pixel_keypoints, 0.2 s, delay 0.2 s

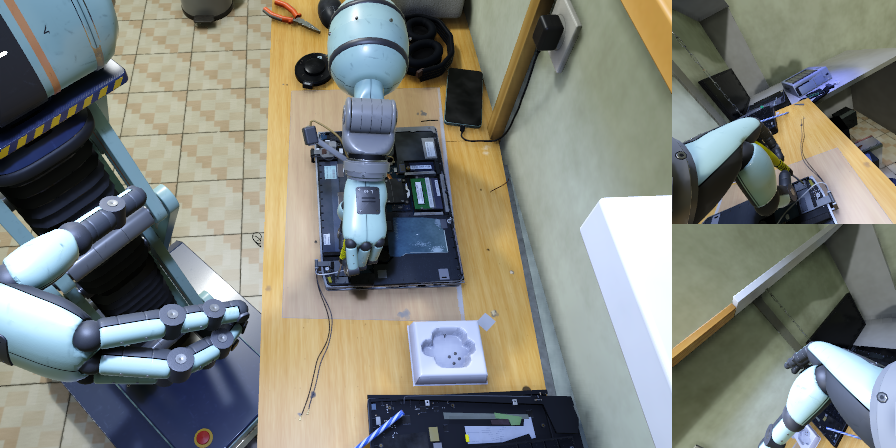R -107 22 369, 68 -37 63, 67 67 -34, 96, tips 15 -12 123, 21 106 124, 4 106 125, -13 107 122. L 15 55 845, -17 65 74, -14 -76 63, 6, tips 18 -32 106, 18 -62 107, 7 -43 74, -10 -40 65. Camera 814, 1 -55 -84

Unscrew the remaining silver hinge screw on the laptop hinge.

R150684500 L528488487510545496505567493t500500500i500500500m500500500r500500499
